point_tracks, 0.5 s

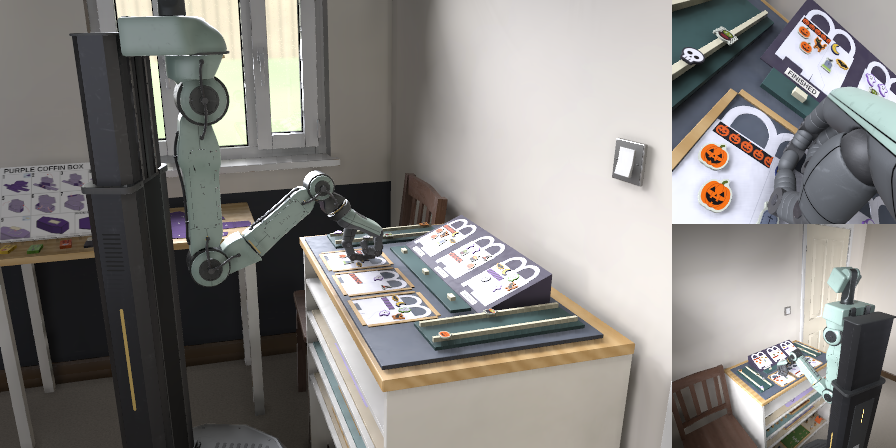R 78 104 1697, 3 95 30, 98 -9 19, 0, tips 22 47 128, 25 62 130, 8 52 86, -13 48 76. Base. Camera 619, -2 -95 -30
0: (362.6, 219.1, 1.661)
1: (359.6, 261.0, 1.695)
2: (366.6, 260.3, 1.699)
3: (0.022, 0.047, 0.128)
4: (0.025, 0.062, 0.130)
5: (0.008, 0.052, 0.086)
6: (-0.013, 0.048, 0.076)
base: (0.000, 0.000, 0.000)

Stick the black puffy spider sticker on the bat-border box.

0: (371.2, 204.2, 1.706)
1: (366.2, 245.6, 1.738)
2: (377.2, 244.4, 1.745)
3: (0.022, 0.033, 0.130)
4: (0.023, 0.079, 0.130)
5: (0.008, 0.052, 0.087)
6: (-0.013, 0.049, 0.079)
